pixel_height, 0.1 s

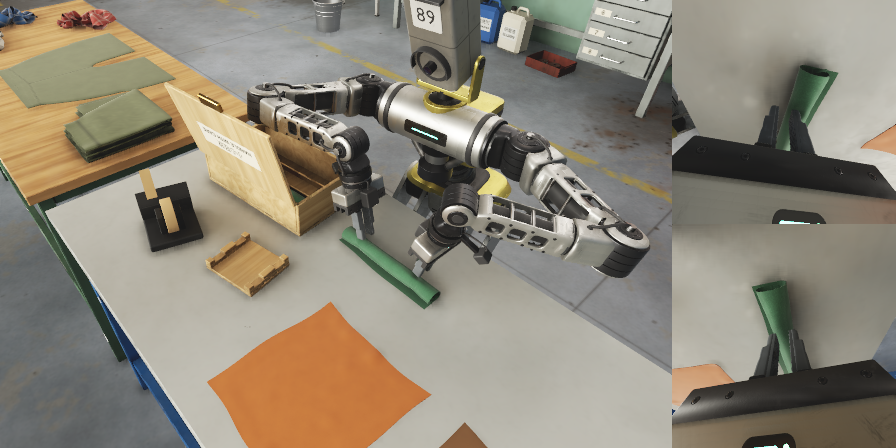R 65 729 814, 17 96 -20, 75 0 66, 16. L 181 739 712, -17 96 20, -75 0 -66, 16. Base. Camera 780, 0 66 76, 100 0 0

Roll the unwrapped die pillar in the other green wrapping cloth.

R370228047500500500500 L422267040500500500501 B500500500
